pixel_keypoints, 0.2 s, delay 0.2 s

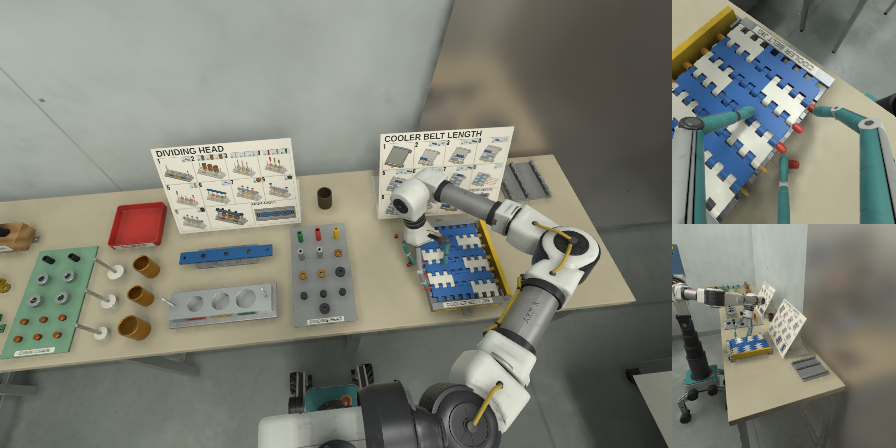R 289 141 1025, 34 72 61, -92 39 5, 99, tips 0 -56 199, 49 28 200, -48 28 199. Base. Head -6 60. Camera 1000, 0 -49 -87

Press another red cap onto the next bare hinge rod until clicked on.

R579532494605561491566582495t500501501i500500500m499502500
